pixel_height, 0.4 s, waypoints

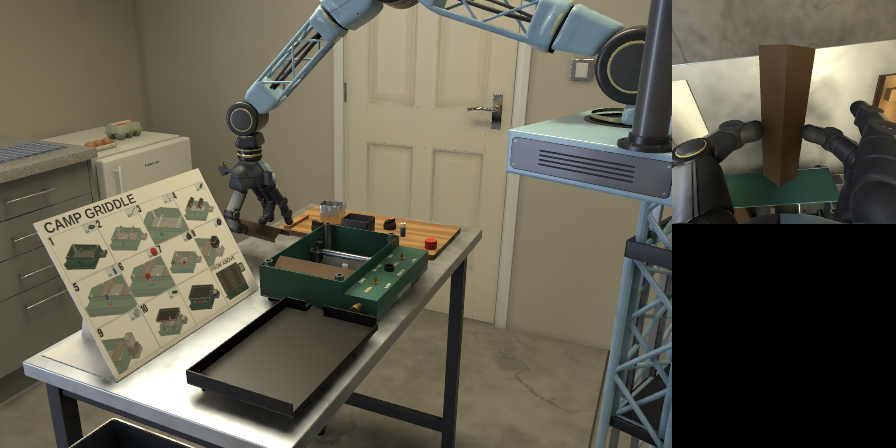R -209 532 1509, 0 100 0, 59 0 81, 46, tips 0 -37 160, 30 95 176, 0 32 161, -30 100 174. Base. Camera 611, 0 33 94, 100 1 0

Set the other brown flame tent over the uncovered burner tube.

R271207135500496500485t500509497i500500500m500486495r500495502
